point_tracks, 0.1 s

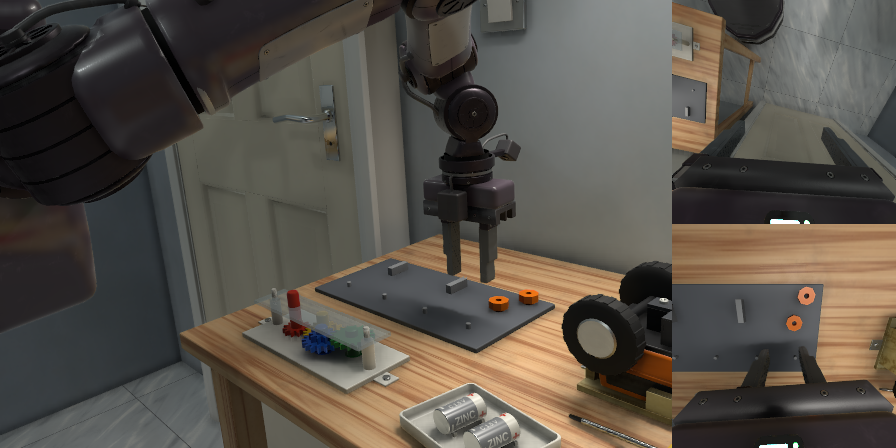R 179 59 845, 9 96 27, 70 13 -70, 41. L -269 -216 1136, 9 96 27, -75 -11 65, 110. Base. Camera 373, -9 -96 -28
0: (466.3, 179.3, 0.812)
1: (450.3, 263.4, 0.867)
2: (489.5, 271.9, 0.824)
10: (173.5, 32.1, 1.103)
11: (163.4, 102.3, 1.178)
12: (207.1, 101.5, 1.094)
base: (0.000, 0.000, 0.000)

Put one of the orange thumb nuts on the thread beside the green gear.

0: (490.1, 187.8, 0.823)
1: (470.1, 272.5, 0.870)
2: (515.3, 276.9, 0.840)
10: (173.3, 32.2, 1.103)
11: (163.3, 102.4, 1.178)
12: (207.0, 101.6, 1.094)
